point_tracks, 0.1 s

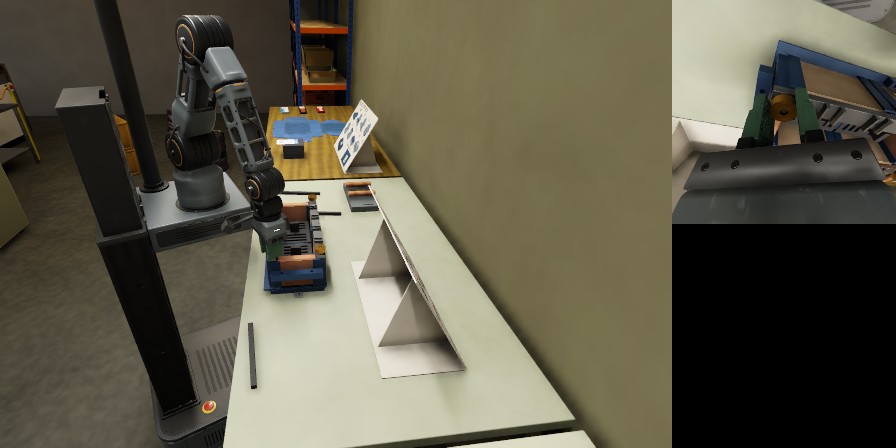R -171 68 944, -2 86 51, -56 -43 71, 27. Base. Camera 682, 2 -86 -51
0: (266.3, 208.8, 0.883)
1: (274.0, 253.3, 0.928)
2: (266.2, 244.8, 0.961)
base: (0.000, 0.000, 0.000)

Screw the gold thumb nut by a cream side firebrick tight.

0: (266.3, 208.4, 0.883)
1: (271.0, 250.6, 0.936)
2: (269.0, 246.6, 0.952)
